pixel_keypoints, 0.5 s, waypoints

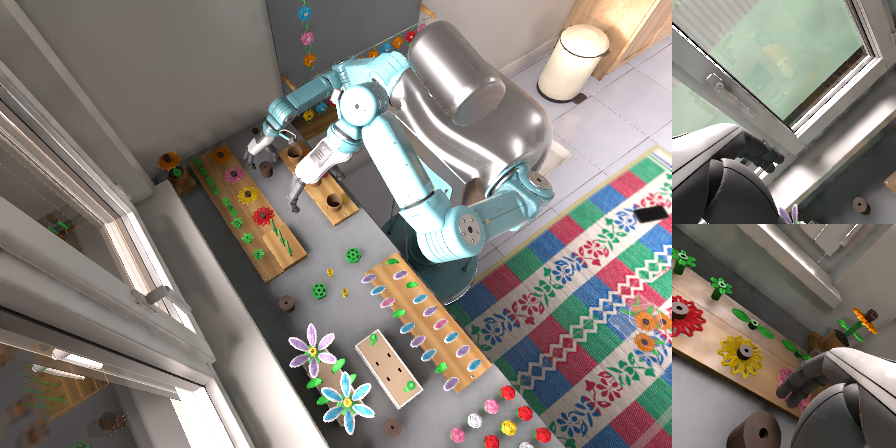R -252 -216 1456, 4 47 88, -94 32 -12, 64, tips 15 7 125, 24 86 125, 7 86 125. L -38 -70 859, 3 47 88, 82 -52 24, 96, tips 15 12 123, 21 -106 124, 4 -106 125. Base. Camera 1248, -3 -47 -88

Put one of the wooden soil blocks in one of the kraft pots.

R422380513441406513416418512t500500500i500500500m500499500 L476395500
